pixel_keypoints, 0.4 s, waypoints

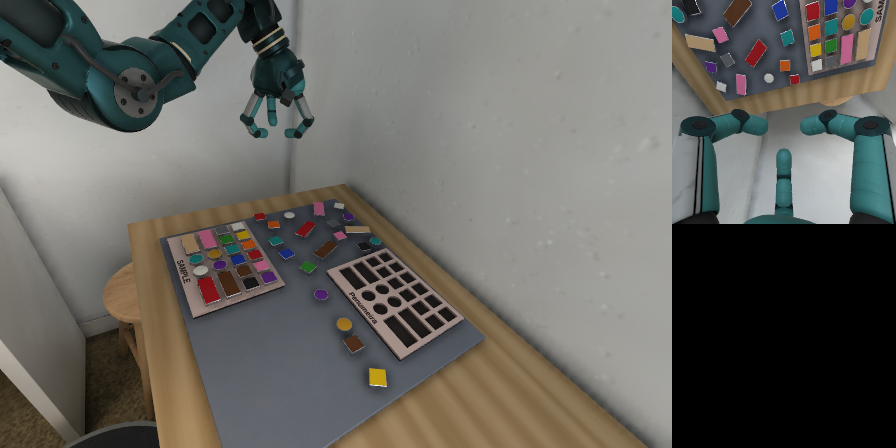R -125 -186 645, -18 68 71, -96 -29 3, 40, tips 0 -28 136, 25 14 136, -25 14 136. Base. Camera 476, 12 -81 -58

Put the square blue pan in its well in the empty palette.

R441357599452435586424422586t500500500i500500500m500500500
